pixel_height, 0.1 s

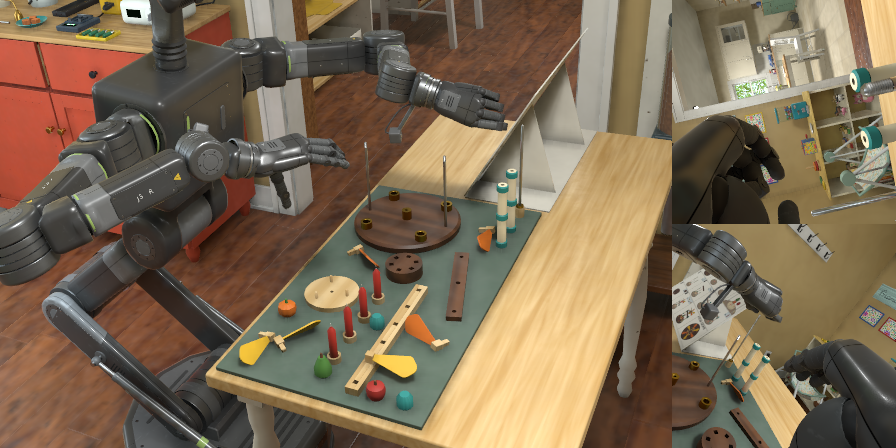R -100 693 1304, 42 86 30, 79 -51 34, 96, tips 15 -12 123, 21 106 124, 4 106 125, -13 107 122, -28 104 102. L 265 718 1527, 85 45 29, -38 14 91, 9, tips 17 -29 107, 18 -64 108, 6 -43 74, -10 -40 66, -22 -39 60. Base. Camera 955, -4 52 86, 100 8 0

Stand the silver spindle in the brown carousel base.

R311179262 L506133211514503486501t500501499i499501500m500500500r500500499l500500500
